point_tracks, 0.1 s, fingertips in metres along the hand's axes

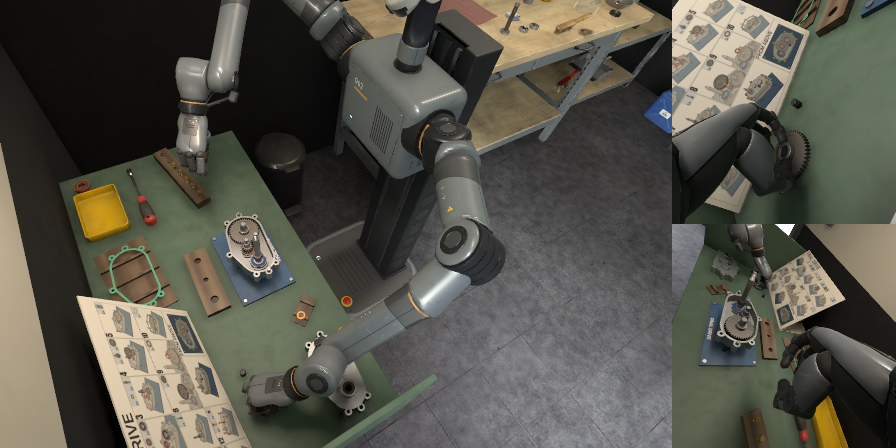R -338 -146 1027, -11 57 82, -7 82 -58, 7, tips 17 30 108, 25 63 109, 6 44 75, -13 40 66. L -158 398 900, -16 73 66, 99 14 9, 11, tips 17 -25 107, 25 -62 108, 6 -44 73, -13 -40 65. Base. Camera 1807, 10 -57 -82
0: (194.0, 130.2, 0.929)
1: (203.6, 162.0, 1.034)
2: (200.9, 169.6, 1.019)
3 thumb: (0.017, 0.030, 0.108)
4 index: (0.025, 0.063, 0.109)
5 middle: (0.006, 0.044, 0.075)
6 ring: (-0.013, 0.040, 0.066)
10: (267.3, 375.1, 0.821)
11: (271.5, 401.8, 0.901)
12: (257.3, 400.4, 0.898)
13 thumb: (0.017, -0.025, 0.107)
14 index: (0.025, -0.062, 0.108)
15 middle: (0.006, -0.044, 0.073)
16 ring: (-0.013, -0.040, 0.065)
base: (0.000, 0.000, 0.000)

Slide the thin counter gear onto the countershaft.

0: (193.8, 130.4, 0.929)
1: (203.5, 162.1, 1.034)
2: (200.8, 169.8, 1.019)
4 index: (0.026, 0.063, 0.109)
10: (267.2, 374.6, 0.817)
11: (268.8, 401.3, 0.897)
12: (259.8, 400.4, 0.896)
13 thumb: (0.018, -0.031, 0.105)
14 index: (0.024, -0.053, 0.104)
15 middle: (0.006, -0.044, 0.070)
16 ring: (-0.013, -0.040, 0.062)
